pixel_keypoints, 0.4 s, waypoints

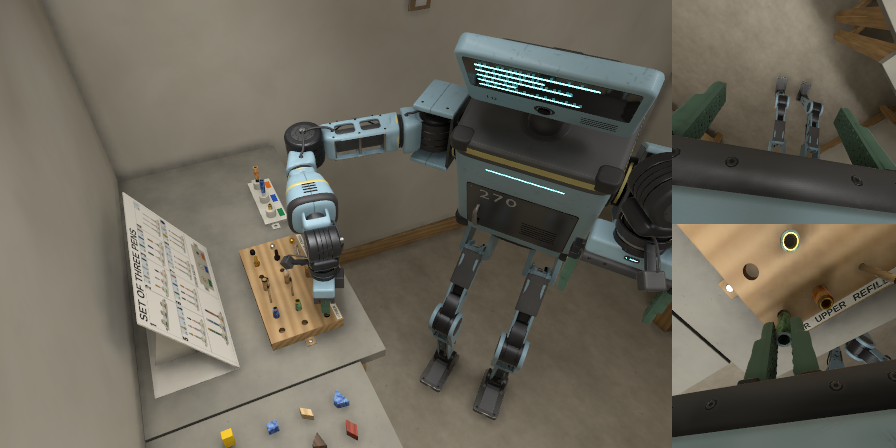R -25 194 1134, 2 73 68, -1 -68 73, 15. L 408 110 712, 2 73 69, -85 -35 39, 110. Base. Camera 988, -2 -73 -68

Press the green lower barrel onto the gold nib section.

R477518488480576494480567484 L799524500 B500500500
